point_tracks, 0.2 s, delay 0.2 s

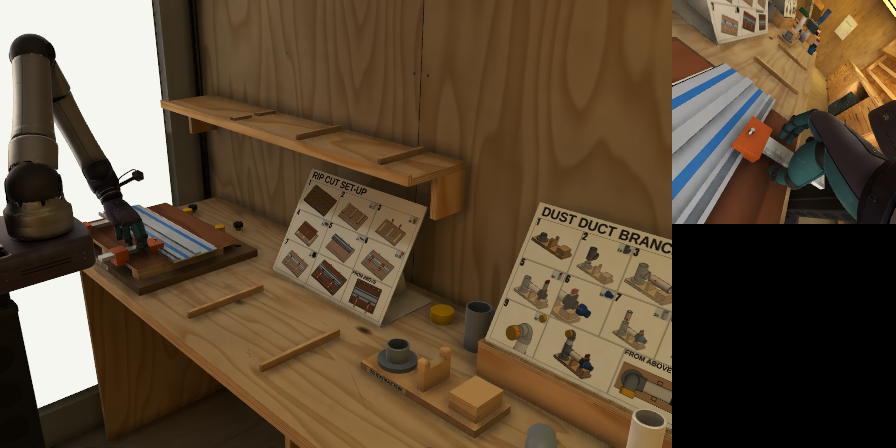R -546 61 1827, 9 95 31, 68 17 -71, 44, tips 15 17 124, 23 76 125, 6 76 125, -10 40 66, -21 39 59. Base. Camera 811, -1 -93 -37
0: (126.2, 203.3, 1.790)
1: (129.0, 243.2, 1.850)
2: (140.0, 247.7, 1.804)
3: (0.015, 0.017, 0.124)
4: (0.023, 0.076, 0.125)
5: (0.006, 0.076, 0.125)
6: (-0.010, 0.040, 0.066)
7: (-0.021, 0.039, 0.059)
base: (0.000, 0.000, 0.000)

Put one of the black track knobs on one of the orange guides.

0: (125.1, 188.1, 1.783)
1: (126.9, 228.5, 1.845)
2: (140.2, 232.9, 1.795)
3: (0.015, 0.013, 0.124)
4: (0.023, 0.080, 0.125)
5: (0.006, 0.080, 0.125)
6: (-0.010, 0.040, 0.065)
